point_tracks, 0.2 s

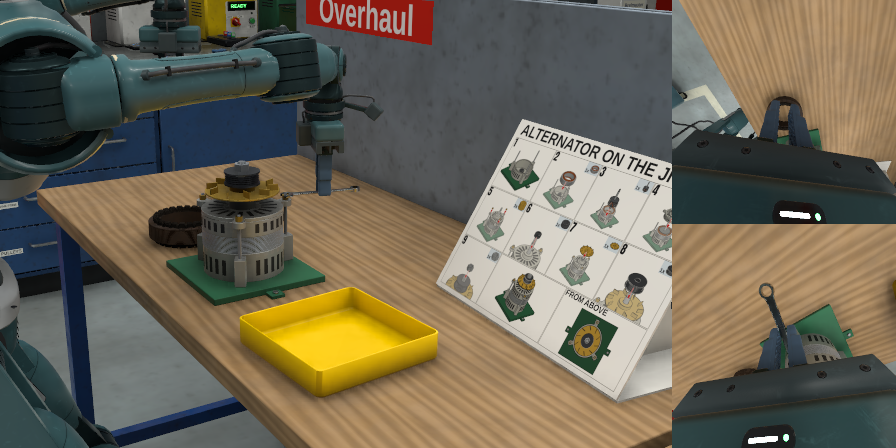R -22 -63 1515, -1 94 34, 21 33 -92, 11. L -318 -261 1725, -1 95 30, 100 1 3, 14. Base. Camera 547, 1 -95 -31
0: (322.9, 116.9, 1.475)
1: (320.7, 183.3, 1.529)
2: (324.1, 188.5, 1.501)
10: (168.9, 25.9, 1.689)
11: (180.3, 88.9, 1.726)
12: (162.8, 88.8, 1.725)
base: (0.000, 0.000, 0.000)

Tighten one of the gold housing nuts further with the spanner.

0: (324.6, 117.6, 1.469)
1: (323.2, 185.8, 1.516)
2: (324.8, 189.0, 1.497)
10: (168.5, 25.2, 1.687)
11: (180.0, 88.3, 1.724)
12: (162.4, 88.2, 1.723)
